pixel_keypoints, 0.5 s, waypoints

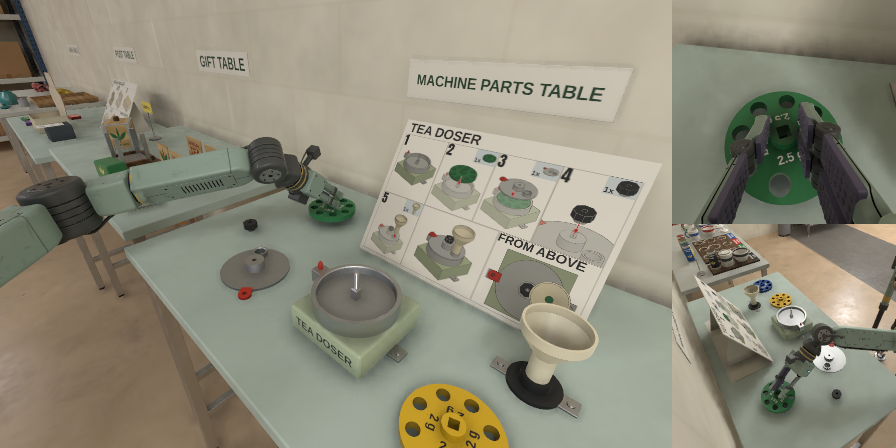R -16 -69 863, 48 22 85, 80 28 -53, 27. Camera 425, -1 -87 -49

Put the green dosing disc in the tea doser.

R440418234478448254489457247
